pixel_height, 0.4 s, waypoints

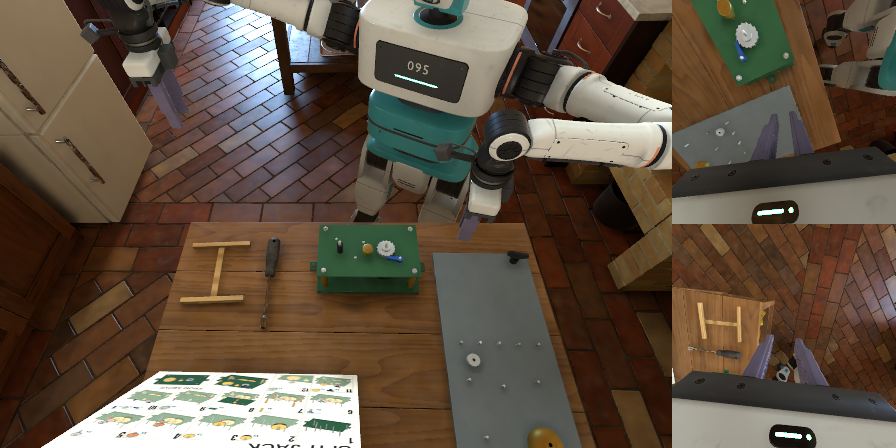R -373 532 664, 0 100 0, 2 0 100, 40. L 253 652 420, 2 100 -1, 28 1 96, 21. Base. Camera 812, -3 83 56, 100 3 0

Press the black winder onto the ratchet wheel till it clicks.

R178114280500500500500 L526237116500493497500
